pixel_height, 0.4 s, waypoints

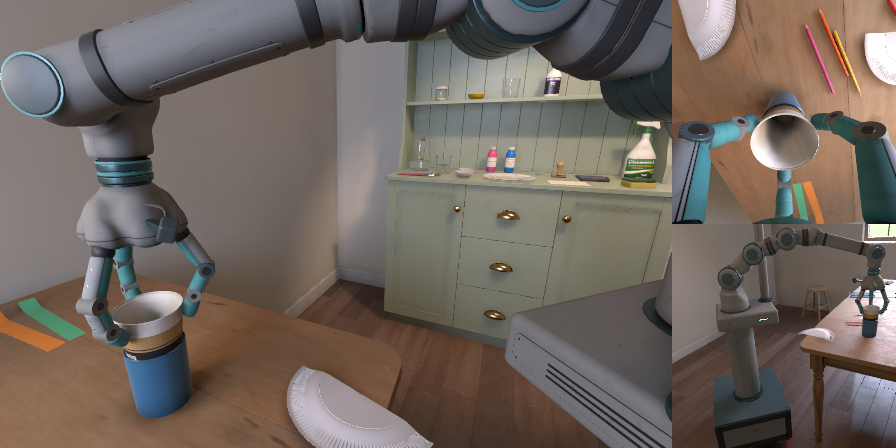R -262 247 418, -2 100 0, -95 -1 -32, 82, tips 0 -49 179, 45 26 178, -45 26 179. Camera 396, 0 28 96, 100 1 0

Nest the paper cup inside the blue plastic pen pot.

R147303161500500500550t500470500i525514500m476514500
